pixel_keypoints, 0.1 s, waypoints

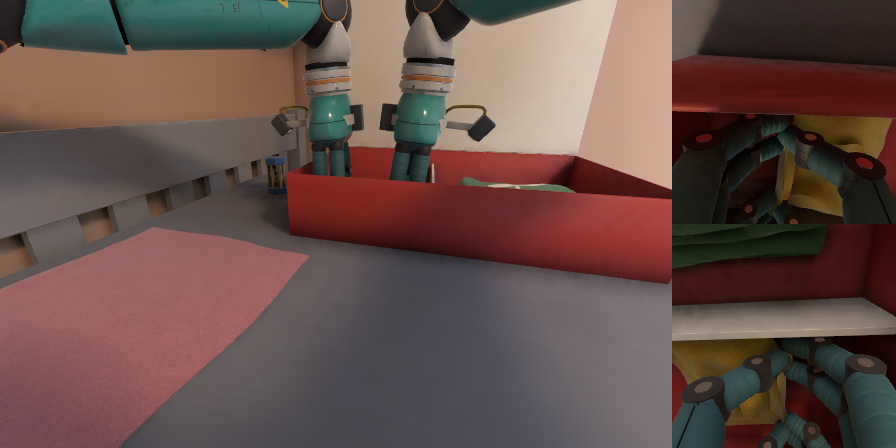R 92 -21 409, -7 90 44, -29 40 -87, 0, tips 0 -5 143, 12 7 145, -12 7 145. L 6 -31 436, 10 91 40, 28 -41 87, 0, tips 0 5 143, 12 -5 144, -12 -7 146. Base. Head 8 22. Camera 965, 0 -93 -37

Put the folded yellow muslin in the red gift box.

R582340505565473497563480497t500501499i500499499m500499499 L495341505505465503500473493t500508503i500493503m500495501 B500500500 E502499
